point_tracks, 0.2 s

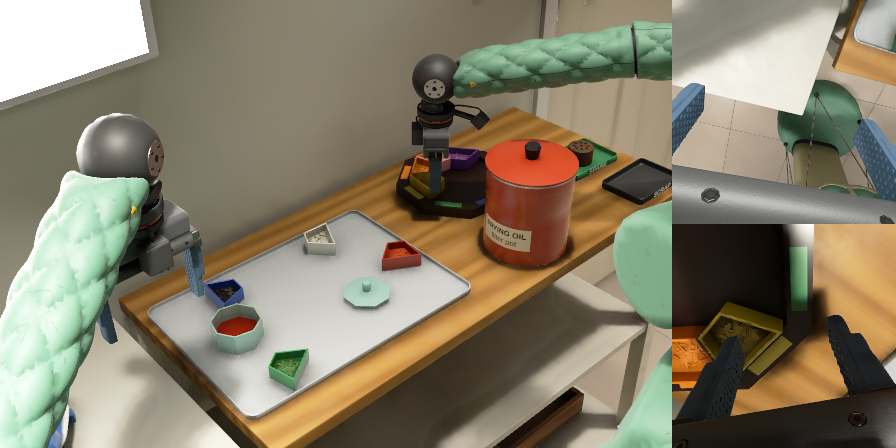R 192 -93 1708, 5 81 58, -7 58 -81, 61. L -216 99 1042, 5 82 57, 75 -40 52, 110. Camera 982, -5 -82 -57
0: (434.7, 120.6, 1.639)
1: (433.4, 164.0, 1.741)
2: (434.3, 186.4, 1.675)
10: (134.5, 223.2, 0.974)
11: (198.1, 282.3, 1.076)
12: (103.9, 332.3, 1.008)

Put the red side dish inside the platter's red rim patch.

0: (422.7, 135.6, 1.595)
1: (420.6, 179.7, 1.697)
2: (424.5, 203.0, 1.630)
10: (134.6, 223.1, 0.974)
11: (198.1, 282.2, 1.076)
12: (103.9, 332.1, 1.008)
